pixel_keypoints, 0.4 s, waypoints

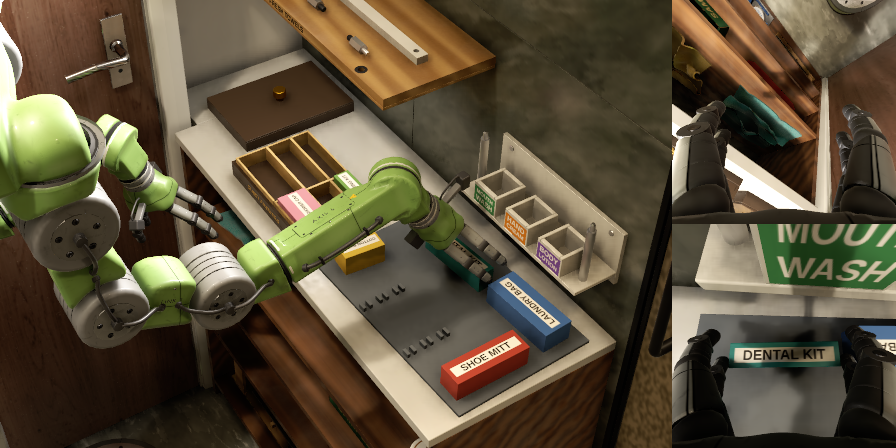R 210 31 1874, 49 33 80, 60 54 -59, 126, tips 18 -78 144, 18 76 145, -18 76 145, -18 -77 145. L -288 5 2040, 33 55 76, -93 5 37, 126, tips 18 74 147, 18 -74 147, -18 -74 147, -18 74 147. Base. Camera 2152, -1 -74 -68

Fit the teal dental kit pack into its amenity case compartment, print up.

R595492500t500505503i500496502m500496501r500504501 L312446500308506500378500500 B500500500
